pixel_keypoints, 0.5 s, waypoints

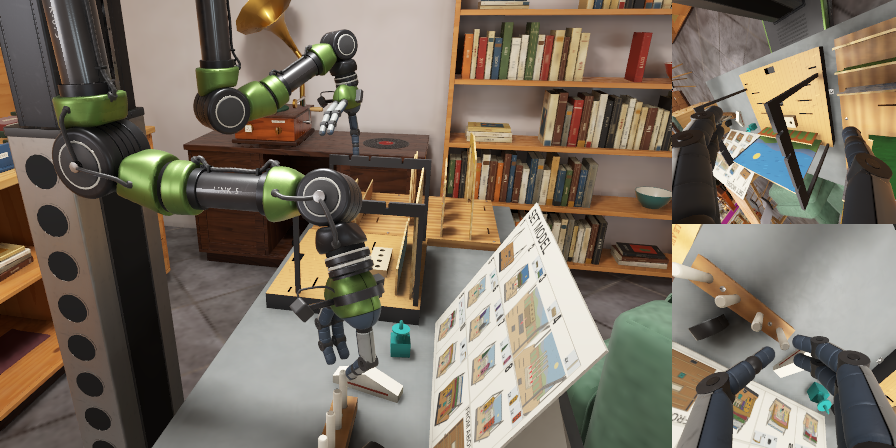R 12 193 708, -8 87 49, -54 -45 71, 19, tips 0 -19 145, 12 18 146, -12 18 146. L 16 -209 1262, -12 97 -20, 51 23 83, 126, tips 0 75 146, 12 -74 147, -12 -75 147. Base. Camera 529, 0 -93 -38

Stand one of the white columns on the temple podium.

R516603502516719500499690504t500498500i500501500m500501500 L511309500t500500500i500500500m500500500 B500500500
